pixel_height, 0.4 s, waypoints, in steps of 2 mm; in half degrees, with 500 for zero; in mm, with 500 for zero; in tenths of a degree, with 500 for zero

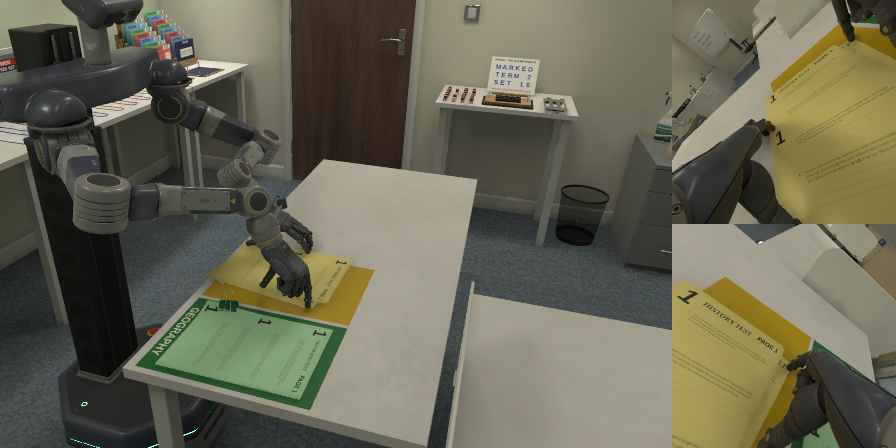R -96 707 1035, -18 98 8, 91 20 -37, 71, tips 15 -12 123, 15 104 124, 6 44 74, -9 40 66, -21 39 60. L -137 733 1277, 2 100 5, -98 1 19, 96, tips 15 36 106, 21 -130 107, 4 -130 108, -12 -131 104, -31 -125 83. Base. Camera 1490, 1 45 89, 100 -3 0

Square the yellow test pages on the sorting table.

R287293390500500501497t500501500i501492502m500501500r500500499l500500500 L278250378500500500500t499500501i500500500m500500501r500500500l500500501 B500500500
